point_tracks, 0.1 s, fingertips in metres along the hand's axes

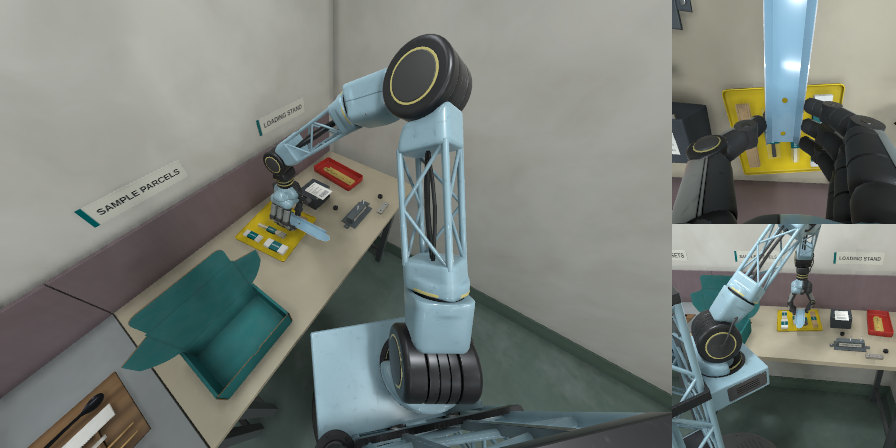R -179 -26 916, -2 65 76, -54 63 -56, 45, tips 0 -35 176, 30 33 178, 0 33 178, -30 33 178. Camera 819, 0 -64 -77
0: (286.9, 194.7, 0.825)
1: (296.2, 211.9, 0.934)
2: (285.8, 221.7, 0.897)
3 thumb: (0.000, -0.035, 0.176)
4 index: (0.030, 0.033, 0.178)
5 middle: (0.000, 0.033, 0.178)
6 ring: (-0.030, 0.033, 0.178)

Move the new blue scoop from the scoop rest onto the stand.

0: (304.3, 189.1, 0.844)
1: (311.6, 208.4, 0.946)
2: (301.4, 213.7, 0.925)
3 thumb: (0.000, -0.025, 0.174)
4 index: (0.030, 0.029, 0.177)
5 middle: (0.000, 0.028, 0.177)
6 ring: (-0.030, 0.029, 0.177)
